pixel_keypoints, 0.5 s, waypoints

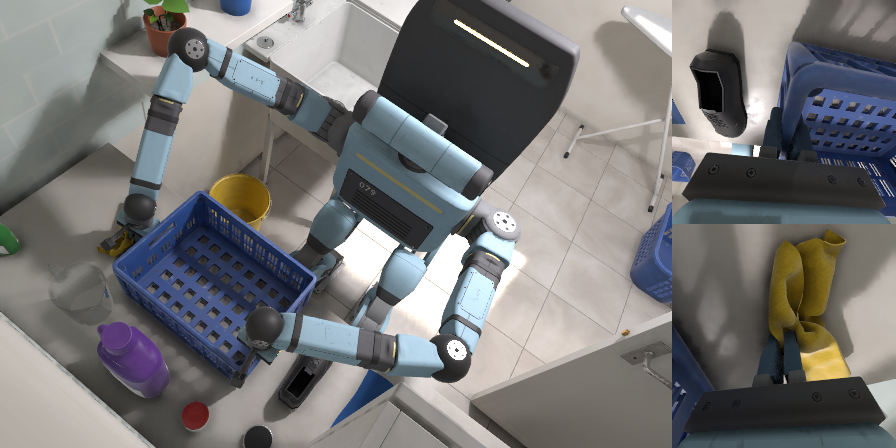R -553 25 1303, -39 40 83, -83 -54 -13, 6. L -179 293 1089, -20 50 84, -80 -58 15, 10. Camera 2107, 20 -50 -84

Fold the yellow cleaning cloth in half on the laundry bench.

R290463455296496460290489462 L426662500420681500426689501
